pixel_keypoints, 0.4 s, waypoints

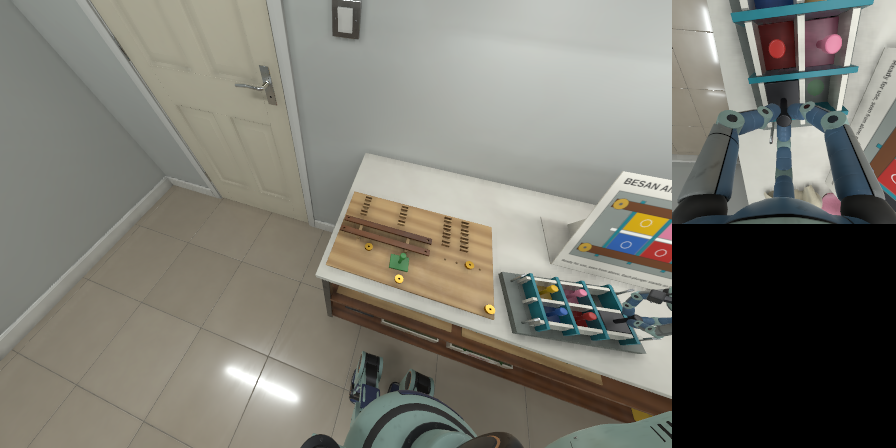R 708 222 527, -4 52 86, 71 -59 39, 12, tips 0 -13 146, 12 7 146, -13 7 145. Base. Head 19 58. Camera 1473, 0 -54 -84

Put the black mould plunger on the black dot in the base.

R856628534788646532790637523t500515492i481488488m518489489 B500500500
